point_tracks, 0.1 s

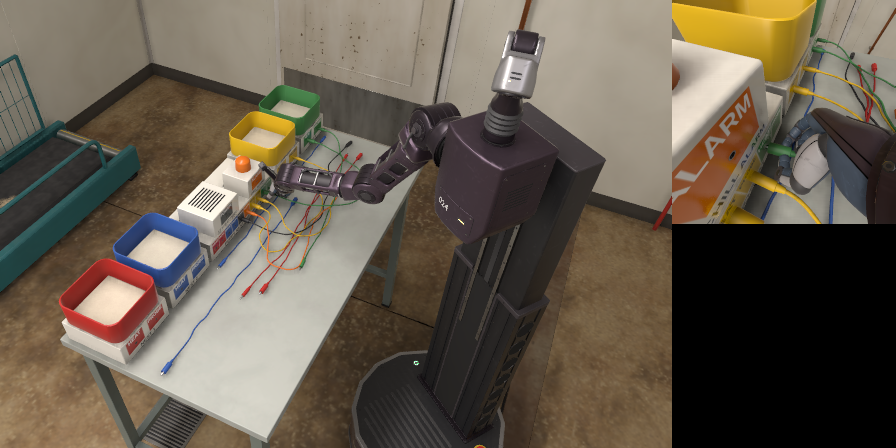R -212 -91 1841, -60 55 59, 40 -43 81, 1, tips 11 30 89, 15 49 92, 5 38 53, -8 36 47, -18 35 43. Base. Camera 1262, 4 -71 -70
0: (289.2, 171.9, 1.771)
1: (266.8, 195.7, 1.833)
2: (270.0, 193.2, 1.850)
3: (0.011, 0.030, 0.089)
4: (0.015, 0.049, 0.092)
5: (0.005, 0.038, 0.053)
6: (-0.008, 0.036, 0.047)
7: (-0.018, 0.035, 0.043)
base: (0.000, 0.000, 0.000)

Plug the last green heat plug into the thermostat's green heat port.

0: (286.5, 171.2, 1.770)
1: (264.1, 195.0, 1.832)
2: (267.2, 192.5, 1.848)
3: (0.018, 0.053, 0.073)
4: (0.021, 0.024, 0.072)
6: (-0.008, 0.035, 0.047)
7: (-0.018, 0.036, 0.043)
